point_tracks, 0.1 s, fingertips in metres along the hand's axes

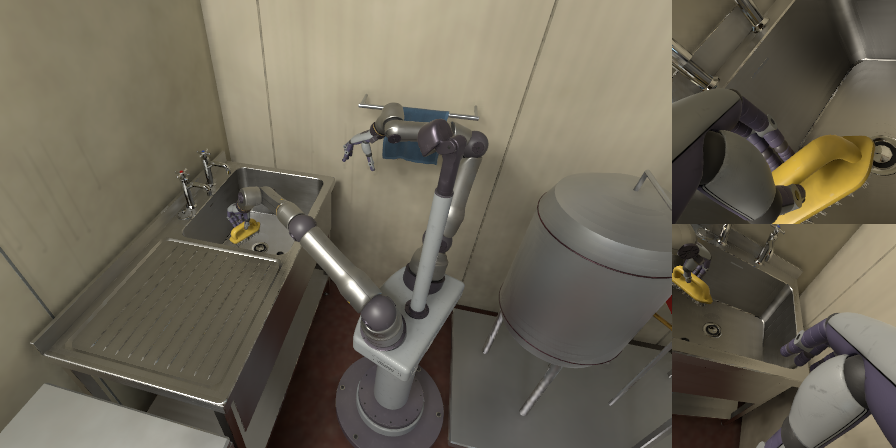R 90 -242 1486, -1 77 64, -80 -39 46, 106, tips 16 -12 136, 28 115 137, 6 116 138, -18 116 134. L -408 3 1657, -1 77 64, 73 44 -52, 20, tips 17 -32 136, 24 -69 138, 5 -68 137, -13 -67 134. Camera 1953, 1 -77 -64
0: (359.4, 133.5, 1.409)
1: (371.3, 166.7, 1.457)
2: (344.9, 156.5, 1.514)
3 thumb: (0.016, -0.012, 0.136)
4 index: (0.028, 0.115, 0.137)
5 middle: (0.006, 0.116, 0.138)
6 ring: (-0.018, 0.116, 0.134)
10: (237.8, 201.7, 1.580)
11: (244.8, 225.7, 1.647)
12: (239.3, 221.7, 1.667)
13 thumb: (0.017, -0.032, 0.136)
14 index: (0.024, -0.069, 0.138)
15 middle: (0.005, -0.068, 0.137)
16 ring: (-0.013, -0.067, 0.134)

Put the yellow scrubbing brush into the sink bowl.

0: (359.4, 133.5, 1.409)
1: (371.3, 166.7, 1.457)
2: (344.9, 156.6, 1.514)
10: (238.8, 211.2, 1.617)
11: (244.6, 233.4, 1.687)
12: (241.1, 230.8, 1.701)
13 thumb: (0.017, -0.059, 0.126)
14 index: (0.023, -0.052, 0.132)
15 middle: (0.005, -0.061, 0.134)
16 ring: (-0.013, -0.062, 0.132)
